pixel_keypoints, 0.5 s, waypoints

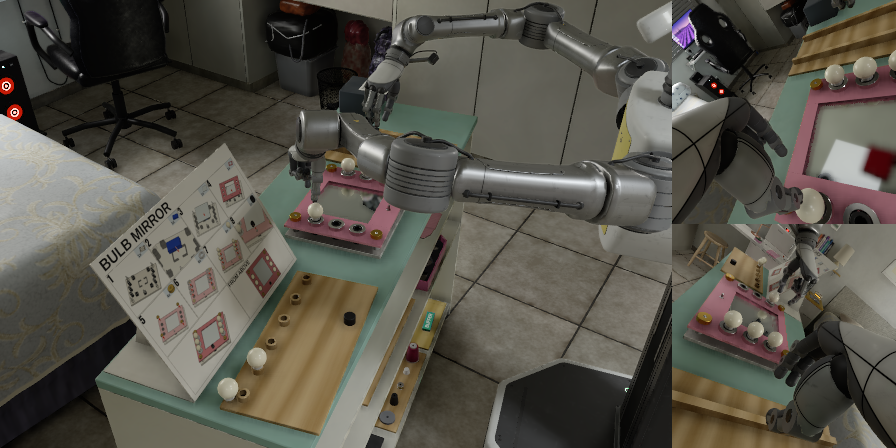R 116 -277 1737, -11 88 47, -61 31 -73, 36, tips 14 25 134, 26 77 136, 6 76 135, -11 44 71. L -55 -80 1492, 1 81 58, 33 55 -77, 26, tips 14 -22 134, 16 -80 136, 7 -47 79, -11 -44 71. Base. Camera 1740, -1 -81 -59

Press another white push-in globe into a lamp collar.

R550275499550337501537345497t500499500m500501501r500500500 L474388507478464509473450505t500500500i500500499m500499500r500500499 B500500500
